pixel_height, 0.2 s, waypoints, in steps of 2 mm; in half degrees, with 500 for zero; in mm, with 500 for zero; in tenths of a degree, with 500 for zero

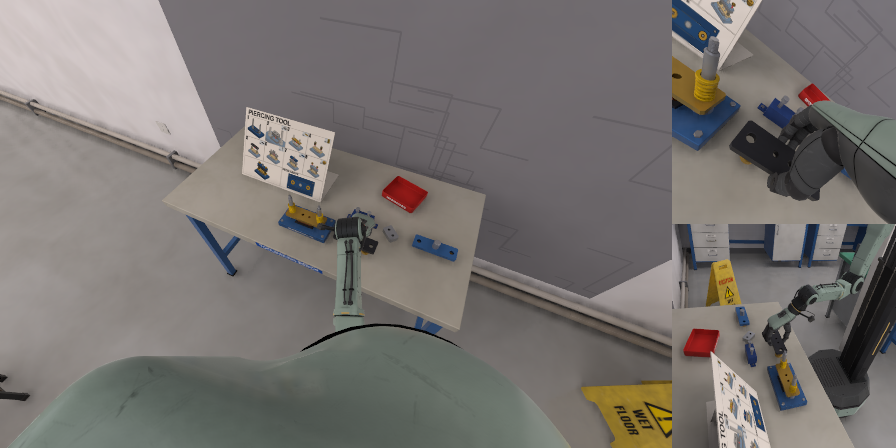R 73 850 548, 0 100 0, 44 0 90, 48, tips 19 23 149, 31 89 150, 8 89 149, -13 52 68. Base. Camera 1713, 0 81 59, 100 0 0

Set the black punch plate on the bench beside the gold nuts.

R355238430500500500485t503535490i498480495m499483495r500500500 B500500500
